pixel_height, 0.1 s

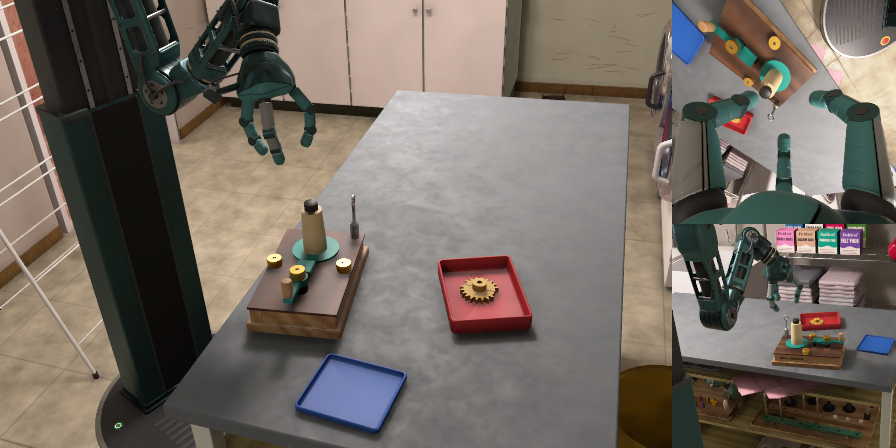R -128 506 1083, 13 99 -10, 5 10 99, 68, tips 0 -42 152, 37 21 153, -37 21 152. Base. Camera 747, -4 52 85, 100 7 0

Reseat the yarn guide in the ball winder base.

R300151229502491505478t500512500i489494500m510494500
